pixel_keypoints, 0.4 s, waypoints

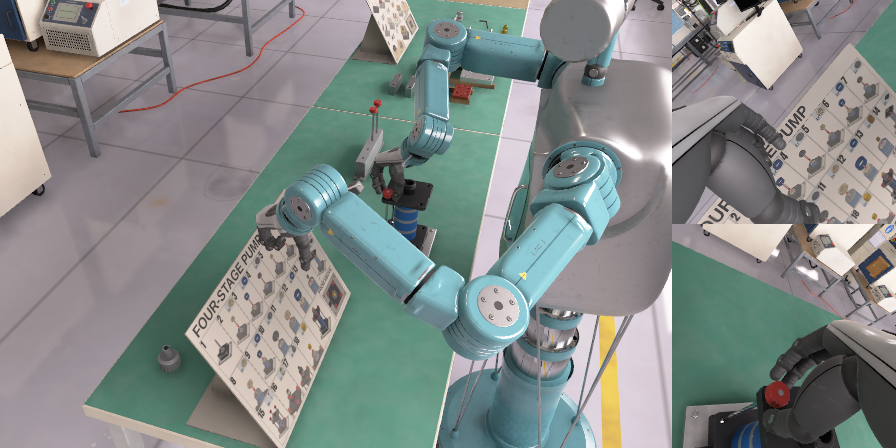R 120 -72 1388, 0 79 61, -56 -51 65, 28, tips 10 26 123, 25 69 125, 8 69 125. L -85 51 1031, 8 71 70, 79 38 -48, 44, tips 15 -6 124, 15 -87 125, 6 -44 74. Base. Camera 1783, 0 -79 -62

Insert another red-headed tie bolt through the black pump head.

R553356493557434492542417495t505498501i499502500m499502500 L439465500463553501437533499t500500500i500500500m500500500 B500500500
